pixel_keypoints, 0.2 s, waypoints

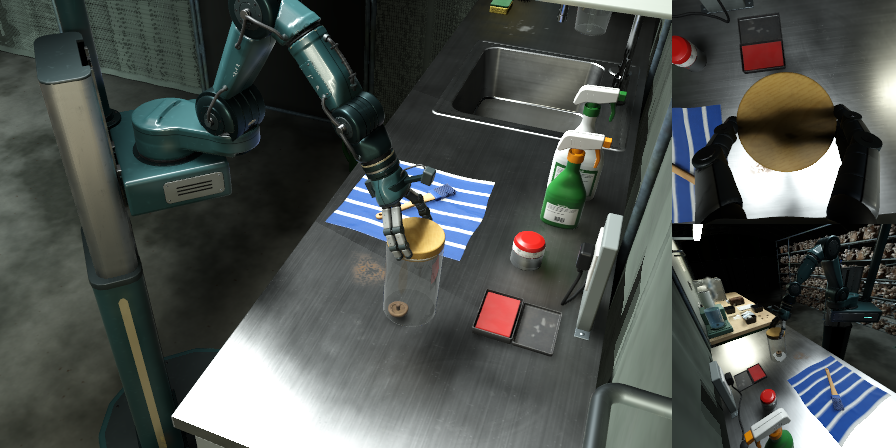R 136 16 1163, 45 82 35, -47 55 -69, 93, tips 0 -53 123, 10 55 124, -10 55 124. Camera 918, 0 -78 -62

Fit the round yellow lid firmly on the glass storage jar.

R548424499591484502563543497t500495500i500504500m500504500
